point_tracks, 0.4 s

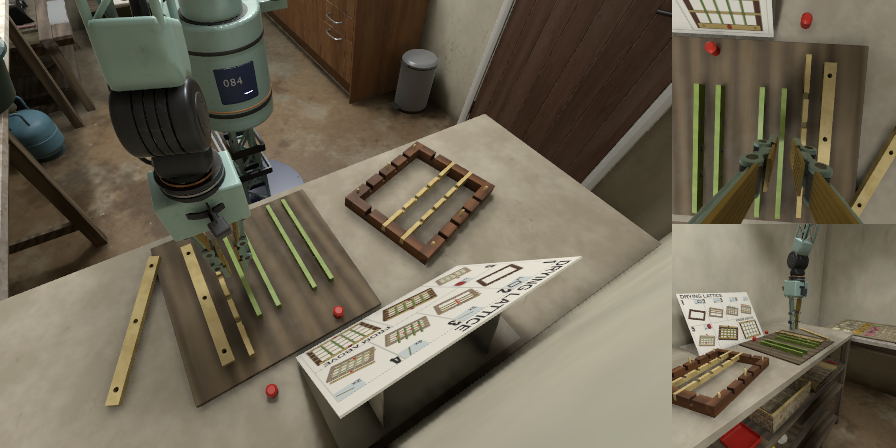R -205 76 660, -2 59 81, -90 34 -26, 22. Camera 680, 3 -60 -80
0: (215.5, 226.0, 0.563)
1: (242.4, 257.3, 0.666)
2: (221.6, 265.0, 0.655)

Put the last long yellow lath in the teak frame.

0: (200.0, 242.1, 0.570)
1: (227.6, 270.5, 0.673)
2: (207.1, 279.5, 0.659)
